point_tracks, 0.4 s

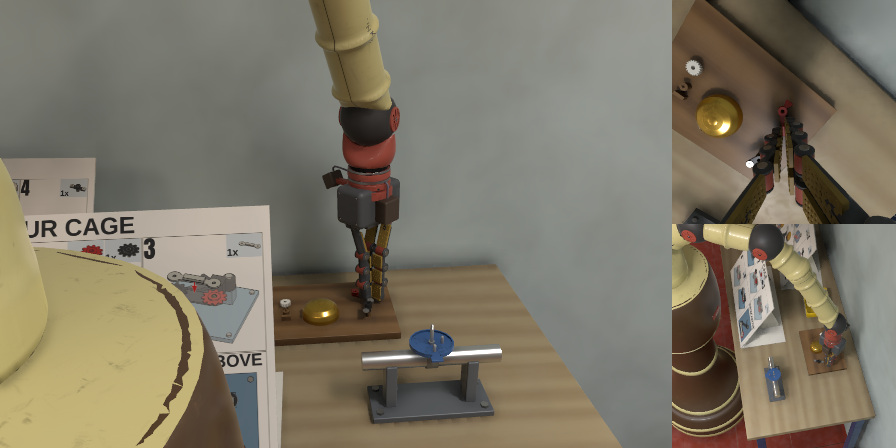R 52 102 966, 2 92 40, 70 -30 64, 3. Camera 516, -2 -92 -40
0: (367.8, 217.8, 0.917)
1: (362.9, 289.2, 0.958)
2: (372.4, 284.0, 0.973)

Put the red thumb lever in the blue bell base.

0: (367.8, 213.0, 0.914)
1: (363.4, 284.6, 0.956)
2: (371.8, 280.1, 0.969)
